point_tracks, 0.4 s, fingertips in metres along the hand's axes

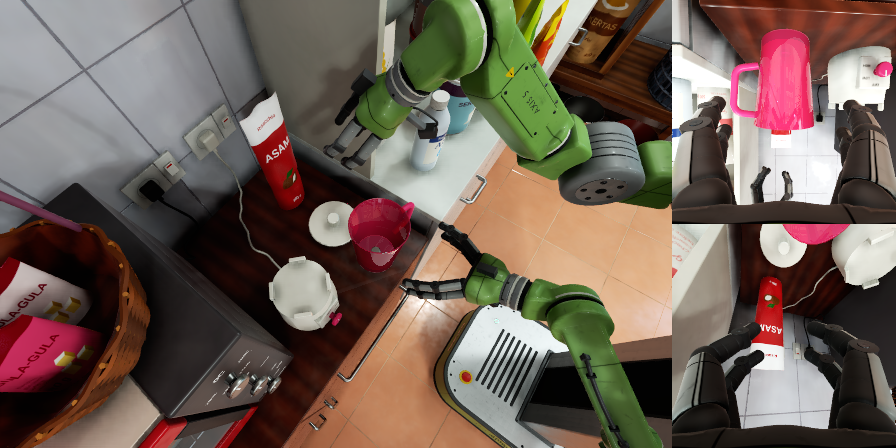R 14 -146 550, -50 23 84, -29 86 -41, 51, tips 19 -33 147, 18 33 146, -18 33 147, -18 -33 146. L 192 71 656, -72 -28 64, -59 74 -33, 126, tips 18 74 147, 18 -74 147, -18 -74 147, -18 75 146. Camera 777, -6 -45 -89
0: (386.9, 99.5, 0.449)
1: (348.5, 123.3, 0.564)
2: (337.2, 154.2, 0.535)
3 thumb: (0.019, -0.033, 0.147)
4 index: (0.018, 0.033, 0.146)
5 middle: (-0.018, 0.033, 0.147)
6 ring: (-0.018, -0.033, 0.146)
10: (487.8, 280.7, 0.579)
11: (410.2, 286.1, 0.631)
12: (444.9, 231.1, 0.680)
13 thumb: (0.018, 0.074, 0.147)
14 index: (0.018, -0.074, 0.147)
15 middle: (-0.018, -0.074, 0.147)
16 ring: (-0.018, 0.075, 0.146)

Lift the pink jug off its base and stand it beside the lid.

0: (387.1, 99.6, 0.449)
1: (348.7, 123.3, 0.564)
2: (337.3, 154.4, 0.535)
10: (487.3, 281.4, 0.581)
11: (409.9, 286.9, 0.633)
12: (444.5, 231.9, 0.682)
13 thumb: (0.018, 0.075, 0.147)
